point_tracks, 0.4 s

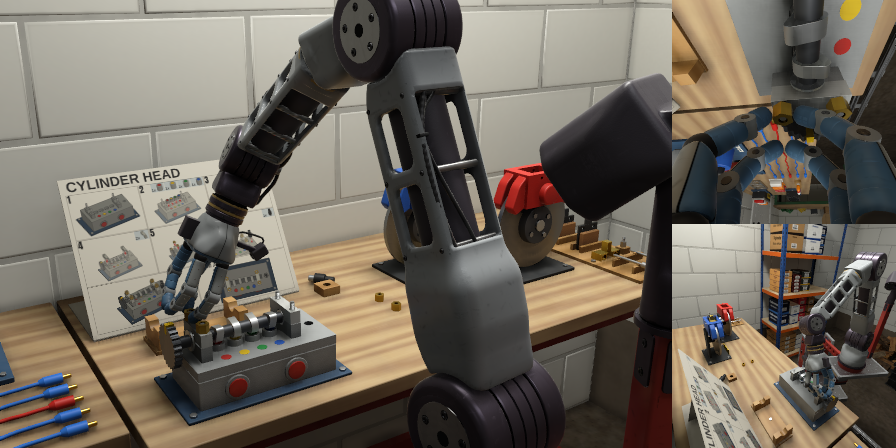R -234 126 1097, -43 90 7, 44 28 -85, 19, tips 18 -18 145, 18 17 145, -18 8 146, -18 -9 146. Base. Camera 591, -1 -95 -30
0: (213.4, 235.1, 1.088)
1: (177.0, 301.6, 1.113)
2: (183.7, 311.2, 1.080)
3: (0.018, -0.018, 0.145)
4: (0.018, 0.017, 0.145)
5: (-0.018, 0.008, 0.146)
6: (-0.018, -0.009, 0.146)
base: (0.000, 0.000, 0.000)

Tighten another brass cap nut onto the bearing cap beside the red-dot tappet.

0: (207.6, 231.9, 1.102)
1: (170.8, 302.6, 1.109)
2: (192.9, 312.1, 1.076)
3: (0.018, -0.023, 0.147)
4: (0.018, 0.025, 0.146)
5: (-0.018, 0.021, 0.146)
6: (-0.018, -0.022, 0.146)
